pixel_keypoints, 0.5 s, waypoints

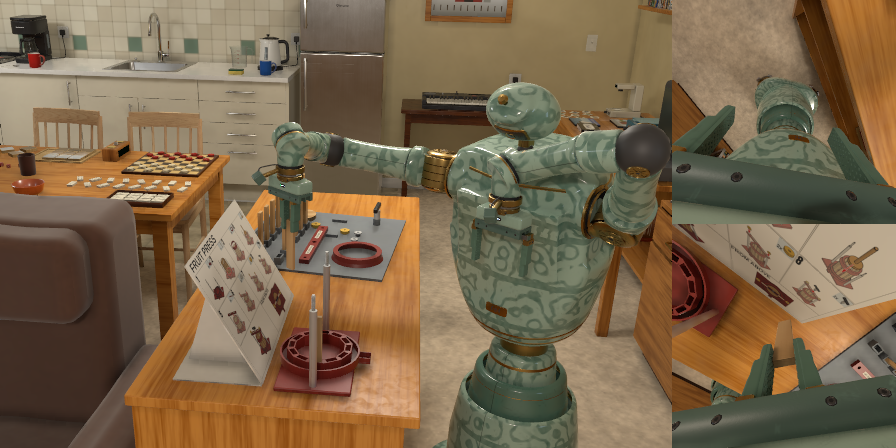R -112 3 1728, -3 94 35, -70 -26 66, 23. L 354 83 1535, -1 94 35, -70 -26 67, 110. Base. Camera 832, 2 -94 -35

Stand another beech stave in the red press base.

R468462410474539418461536406 L666478500636543500687569500 B500500500
